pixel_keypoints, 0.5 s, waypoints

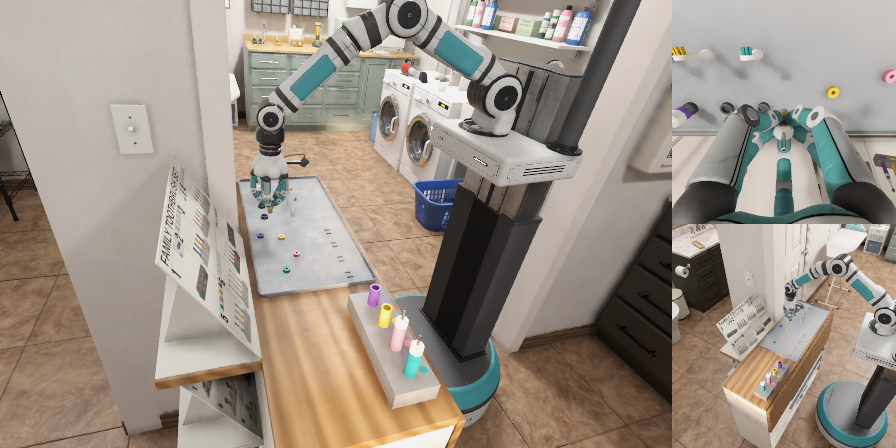R -194 -70 1110, -9 84 53, -60 38 -71, 17, tips 0 -16 146, 15 -4 146, 9 14 147, -10 14 146, -16 -6 146. Base. Camera 632, 9 -84 -53

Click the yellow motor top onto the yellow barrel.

R471434351472494359465500362t500525482i467510473m480470472r520471474l532512475 B500500500
